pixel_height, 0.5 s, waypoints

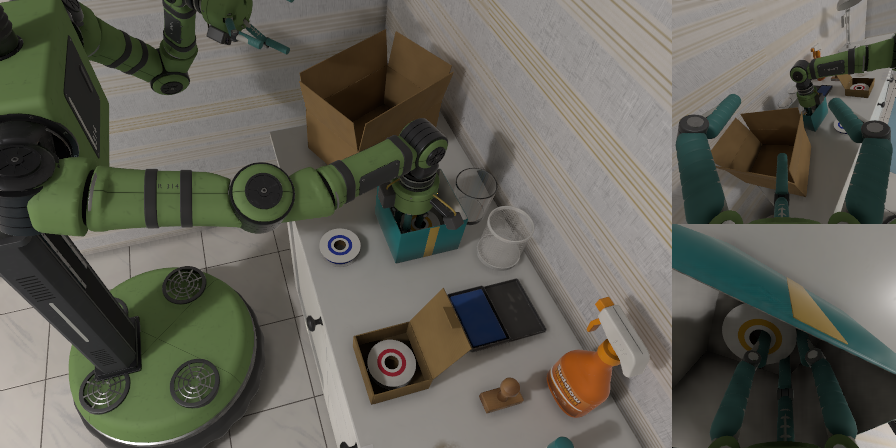R 140 798 585, 0 100 0, -25 0 -97, 33. L -95 498 788, 85 11 -52, -51 -12 -85, 102. Camera 818, 0 80 60, 100 0 0

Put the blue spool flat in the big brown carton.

R406227019500500500515 L281032319
